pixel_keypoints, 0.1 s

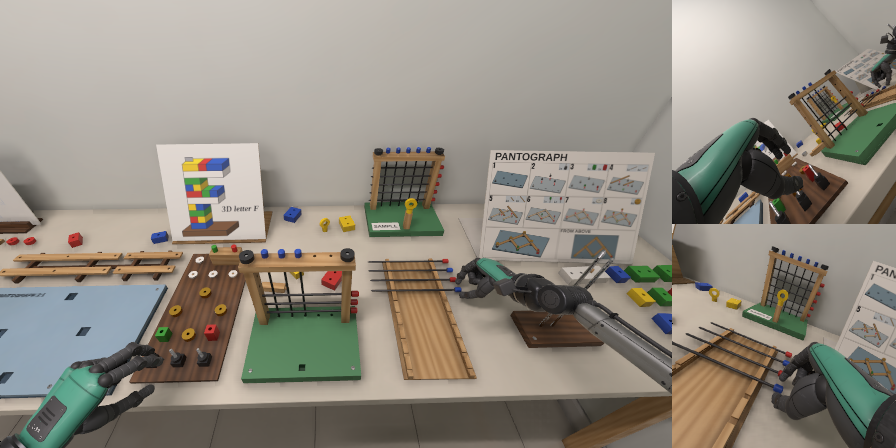R 307 153 689, -37 56 74, -1 -80 60, 9, tips 15 29 125, 15 64 126, 7 44 74, -10 40 66, -21 39 60. L -305 242 460, 34 8 94, -31 95 4, 36, tips 19 -16 126, 21 -67 126, 4 -67 125, -9 -33 68, -20 -33 62. Base. Head 0 35. Camera 1354, 0 -77 -64

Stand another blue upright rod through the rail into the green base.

R661562511624601513621588507t500500500i500499500m500500500r500500499l500500500 L220781500308746500318695500t500500500i500500500r500500499l501500500 B500500500
